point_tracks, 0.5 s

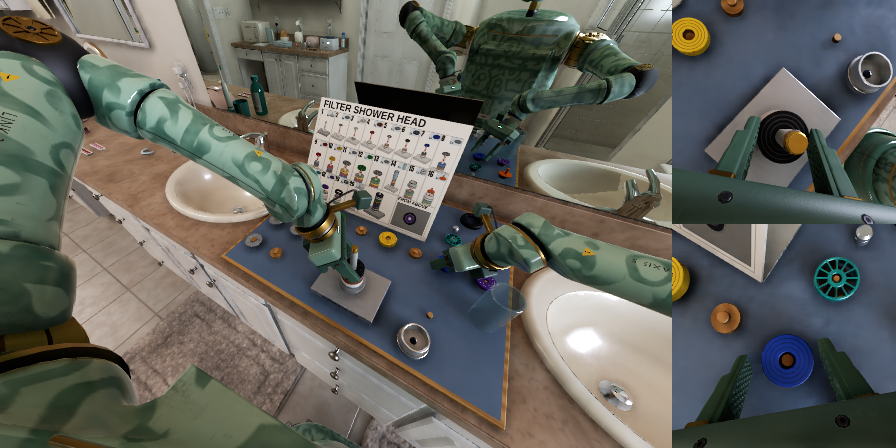R 272 91 548, -12 30 95, 97 -17 17, 64. L 34 84 461, 48 63 61, -2 70 -72, 45. Base. Camera 490, 0 -71 -71
0: (484.3, 251.7, 0.435)
1: (432.0, 264.2, 0.541)
2: (462.8, 257.3, 0.555)
10: (321.1, 227.8, 0.388)
11: (352.3, 278.6, 0.438)
12: (351.1, 251.9, 0.484)
base: (0.000, 0.000, 0.000)

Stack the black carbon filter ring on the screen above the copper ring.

0: (484.9, 251.6, 0.435)
1: (436.8, 263.2, 0.543)
2: (459.1, 258.1, 0.554)
10: (321.4, 227.9, 0.389)
11: (352.7, 283.2, 0.431)
12: (351.1, 248.8, 0.492)
